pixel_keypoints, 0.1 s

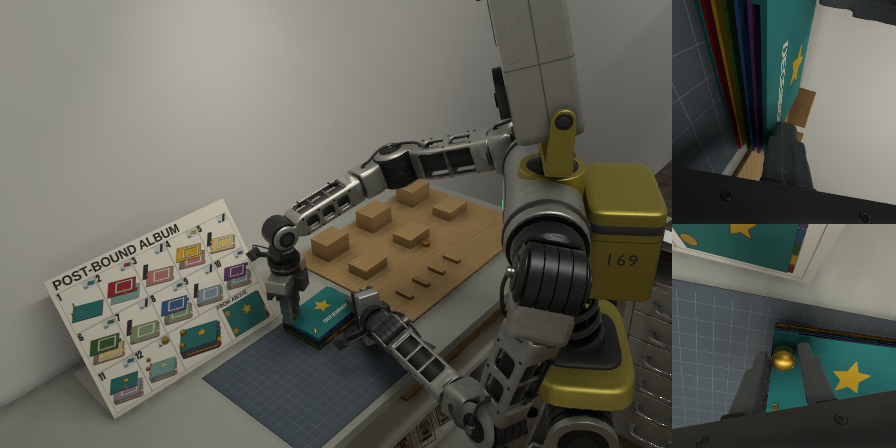R -97 196 1485, 8 85 51, 34 -51 79, 28. L 36 175 1510, -35 -19 92, -19 -95 -26, 0. Base. Camera 973, -8 -85 -51

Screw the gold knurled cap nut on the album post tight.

R449565500456642499454622501 L536641500514611501516623500 B500500500
